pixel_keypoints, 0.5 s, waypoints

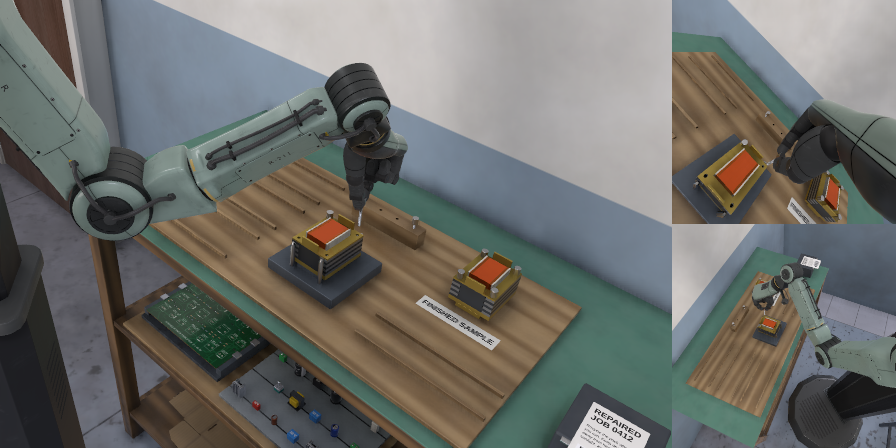R 44 -46 1039, -8 80 59, 44 -50 74, 0, tips 19 43 148, 22 68 150, 8 54 76, -13 51 67. Base. Camera 744, 9 -80 -59

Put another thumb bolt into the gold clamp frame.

R533371507522470507527462507t504519493i503482493m500500500r500500500 B500500500
